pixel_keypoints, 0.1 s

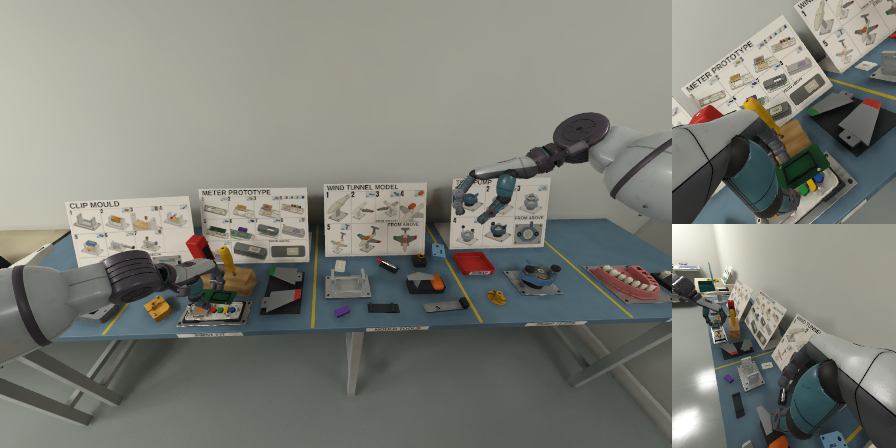R 364 -30 599, -29 90 31, -72 -42 55, 34, tips 21 31 153, 30 86 154, 6 86 154. L -376 211 678, 2 79 62, -13 61 -78, 42, tips 22 -24 154, 30 -86 155, 6 -86 155. Base. Camera 686, 0 -79 -61

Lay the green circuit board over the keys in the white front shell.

R657416500643487504625477496t500500500 L355568511367617518374597501t500492499i500505499m500503499 B500500500
